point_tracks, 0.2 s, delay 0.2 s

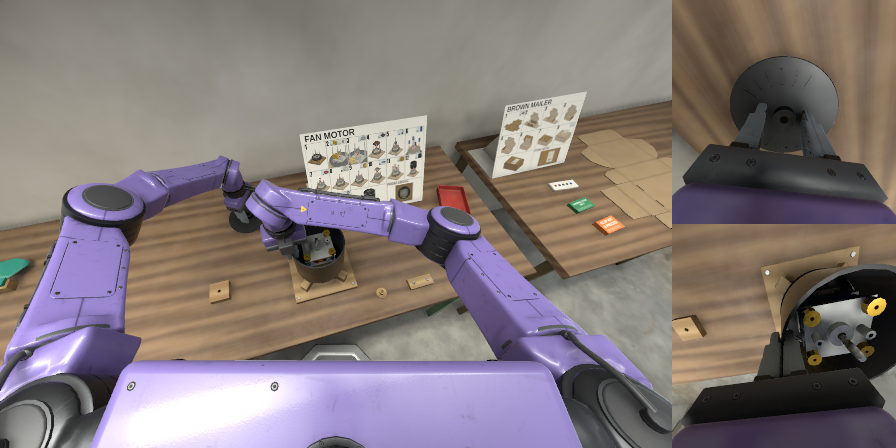R -116 75 622, 3 55 84, 96 -24 12, 7. L -319 -38 854, -1 54 84, -26 81 -52, 48. Base. Head 0 57. Camera 720, 0 -54 -84
0: (281.2, 227.2, 0.521)
1: (286.0, 252.7, 0.620)
2: (296.2, 250.1, 0.623)
10: (235.8, 190.9, 0.753)
11: (243.0, 220.0, 0.836)
12: (251.5, 205.2, 0.871)
base: (0.000, 0.000, 0.000)
head: (0.002, 1.001)

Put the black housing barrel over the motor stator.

0: (280.4, 225.9, 0.516)
1: (286.8, 251.5, 0.615)
2: (294.3, 249.5, 0.618)
10: (235.7, 190.9, 0.752)
11: (242.9, 220.1, 0.835)
12: (251.4, 205.2, 0.871)
head: (0.002, 0.999)
